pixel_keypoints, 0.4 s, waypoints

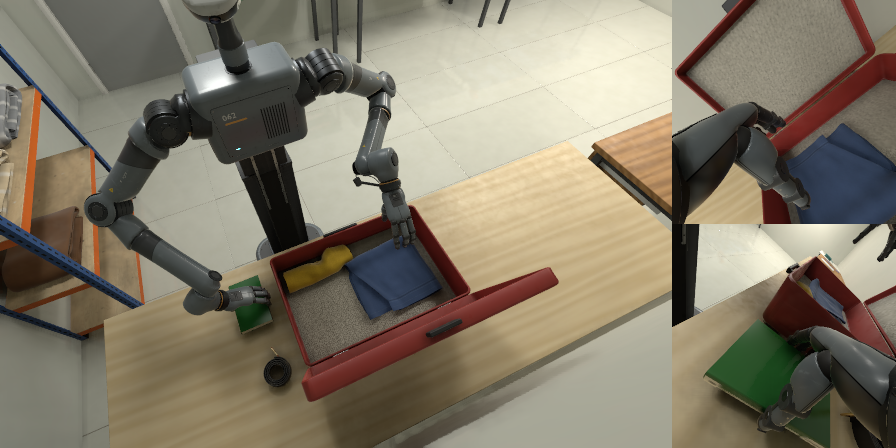R -307 276 1177, 4 53 85, 92 -35 18, 96, tips 18 -12 121, 30 112 120, 6 111 121, -18 111 119. L 178 22 1051, 10 66 75, -33 -69 65, 96, tips 17 13 122, 29 -105 124, 6 -107 124, -18 -107 121. Base. Camera 1172, -4 -53 -85

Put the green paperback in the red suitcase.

R399593479395621481423604480t501525503i498477506m500492502r500494502 L556469500t500500500i500498500m500500500r500501500 B500500500
